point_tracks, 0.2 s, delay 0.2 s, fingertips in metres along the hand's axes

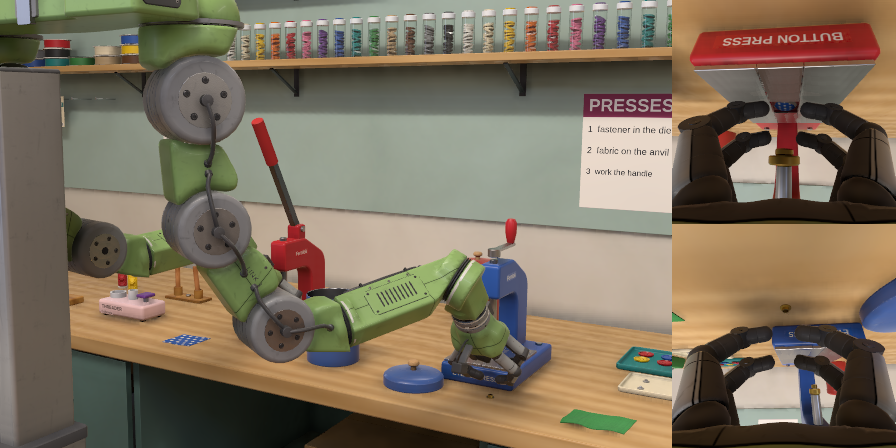R 277 259 1476, 35 68 64, -83 -9 55, 21, tips 18 -19 131, 18 19 131, -18 19 131, -18 -19 131. L -118 191 1835, 39 68 62, -80 -8 59, 30, tips 18 23 131, 18 -23 131, -18 -21 130, -18 22 130. Camera 511, 0 -99 -14
0: (476.5, 329.6, 1.399)
1: (504.6, 373.3, 1.464)
2: (482.6, 369.0, 1.487)
3 thumb: (0.018, -0.019, 0.131)
4 index: (0.018, 0.019, 0.131)
5 middle: (-0.018, 0.019, 0.131)
6 ring: (-0.018, -0.019, 0.131)
10: (256.0, 275.5, 1.761)
11: (271.9, 309.4, 1.850)
12: (289.4, 312.8, 1.820)
13 thumb: (0.018, 0.023, 0.131)
14 index: (0.018, -0.023, 0.131)
15 middle: (-0.018, -0.021, 0.130)
16 ring: (-0.018, 0.022, 0.130)

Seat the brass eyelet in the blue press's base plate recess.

0: (476.4, 329.4, 1.399)
1: (504.7, 373.1, 1.464)
2: (482.4, 368.8, 1.487)
10: (231.4, 259.6, 1.716)
11: (242.0, 299.0, 1.804)
12: (265.7, 303.3, 1.766)
13 thumb: (0.018, 0.031, 0.131)
14 index: (0.018, -0.031, 0.130)
15 middle: (-0.018, -0.031, 0.130)
16 ring: (-0.018, 0.031, 0.130)
